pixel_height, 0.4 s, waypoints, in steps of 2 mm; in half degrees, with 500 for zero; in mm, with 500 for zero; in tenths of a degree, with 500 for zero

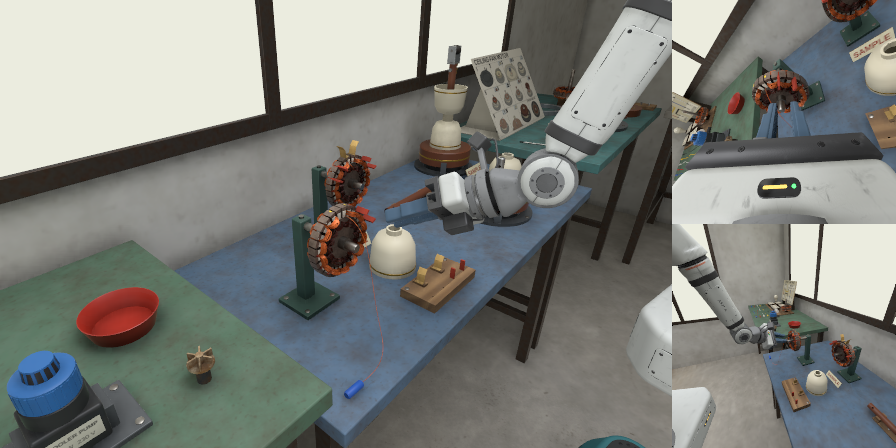R 92 315 614, -83 43 35, 55 60 58, 18. Base. Camera 1267, -1 47 88, 100 2 0

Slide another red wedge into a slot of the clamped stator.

R436228457484484441500
